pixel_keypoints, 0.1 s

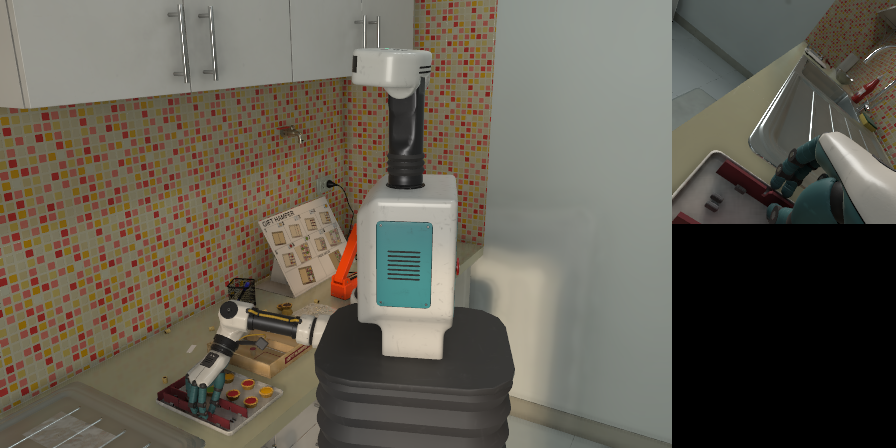R -309 448 1398, -8 99 13, -53 7 -84, 12, tips 15 33 125, 24 61 125, 7 61 126, -10 40 66, -21 39 60. Base. Camera 860, -2 -96 -29

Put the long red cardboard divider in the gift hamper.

R374706500374774497368779503t500506500i500495500m500494500r500500500l499500500 B500500500
